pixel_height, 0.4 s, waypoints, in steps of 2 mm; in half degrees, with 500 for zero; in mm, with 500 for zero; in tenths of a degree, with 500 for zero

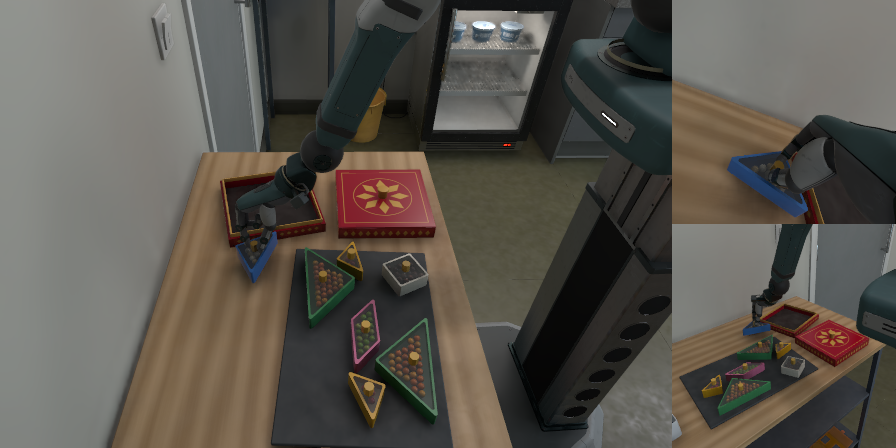R -149 660 670, -9 96 -25, -96 -2 27, 3, tips 15 35 125, 15 60 126, 7 44 66. Base. Camera 1564, 1 67 74, 100 -2 0

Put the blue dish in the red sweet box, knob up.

R250217476500503500497t501508498i501492498m500500499 B500500500
